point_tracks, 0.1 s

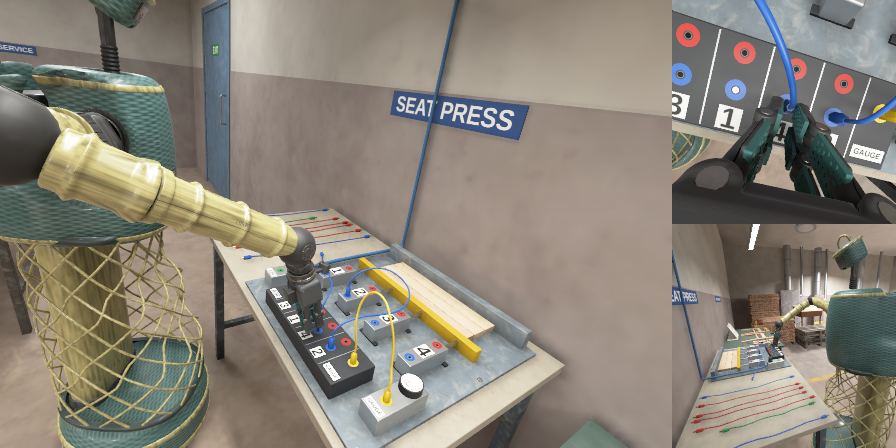R -62 246 841, 11 86 51, 52 39 -76, 14. Base. Camera 649, 12 -92 -38
0: (303.2, 283.8, 0.780)
1: (307.6, 315.7, 0.854)
2: (313.7, 323.9, 0.828)
base: (0.000, 0.000, 0.000)

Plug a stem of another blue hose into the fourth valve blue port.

0: (303.1, 285.4, 0.782)
1: (308.7, 318.7, 0.851)
2: (312.3, 323.5, 0.835)
